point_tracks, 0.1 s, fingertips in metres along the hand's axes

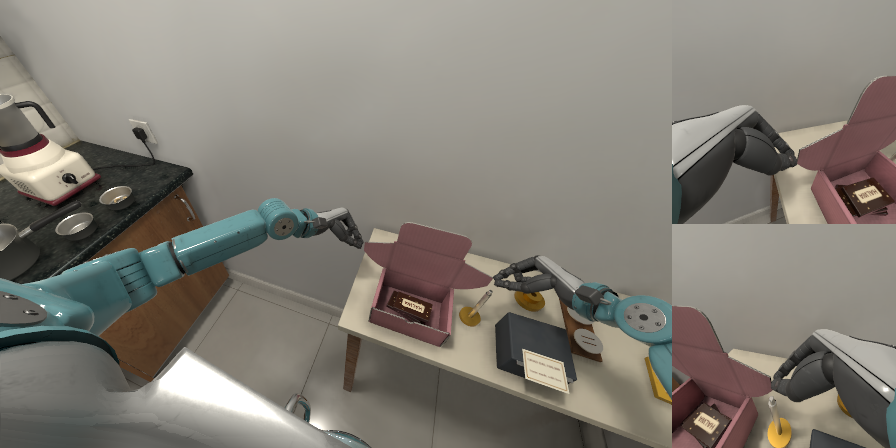R 360 122 582, -66 30 69, 35 -68 64, 0, tips 15 39 123, 18 51 125, 6 44 68. L 56 44 666, 66 67 34, -35 68 -65, 0, tips 15 -40 125, 17 -50 125, 6 -44 73. Base. Camera 1469, 0 -69 -73
0: (569.1, 268.7, 0.499)
1: (499.9, 282.7, 0.575)
2: (499.5, 275.2, 0.588)
3 thumb: (0.015, 0.039, 0.123)
4 index: (0.018, 0.051, 0.125)
5 middle: (0.006, 0.044, 0.068)
10: (325.2, 207.7, 0.626)
11: (356.2, 243.6, 0.660)
12: (358.6, 237.9, 0.673)
13 thumb: (0.015, -0.040, 0.125)
14 index: (0.017, -0.050, 0.125)
15 middle: (0.006, -0.044, 0.073)
base: (0.000, 0.000, 0.000)

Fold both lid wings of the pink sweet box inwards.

0: (564.4, 271.0, 0.496)
1: (495.3, 284.7, 0.572)
2: (495.0, 277.1, 0.585)
3 thumb: (0.015, 0.041, 0.123)
4 index: (0.018, 0.049, 0.124)
10: (327.3, 210.8, 0.618)
11: (358.5, 247.2, 0.652)
12: (360.9, 241.3, 0.665)
13 thumb: (0.015, -0.044, 0.124)
14 index: (0.017, -0.048, 0.124)
15 middle: (0.006, -0.044, 0.070)
